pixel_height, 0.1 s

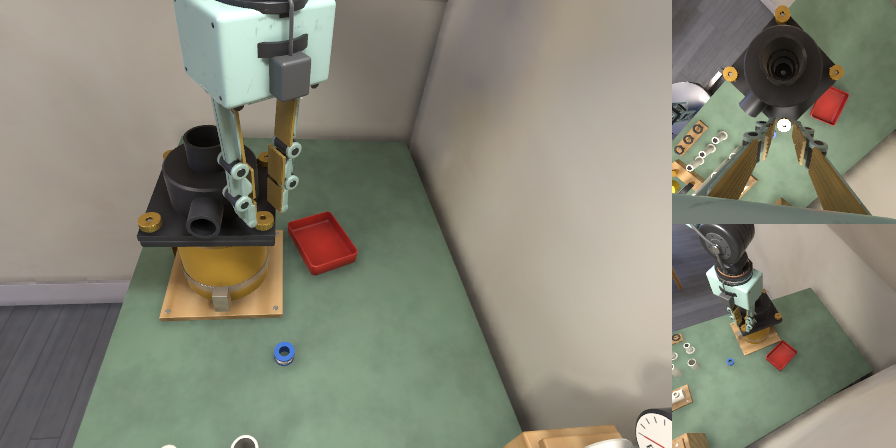R -65 332 375, -2 100 2, 75 0 66, 35. Camera 581, 7 70 71, 100 -9 0

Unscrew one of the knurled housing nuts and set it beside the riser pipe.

R261198248499544501501
